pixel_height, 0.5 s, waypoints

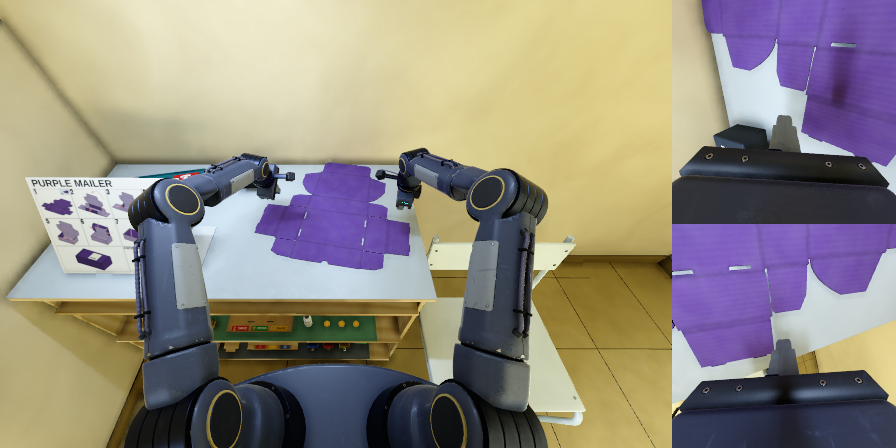R 223 667 629, 4 98 20, 20 -20 96, 0. L -215 665 705, 8 87 49, -12 50 -86, 0. Base. Head 0 50. Camera 742, 0 77 63, 100 0 0

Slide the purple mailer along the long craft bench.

R400205069501497500500 L276190069502504501500 B500500500 E500499
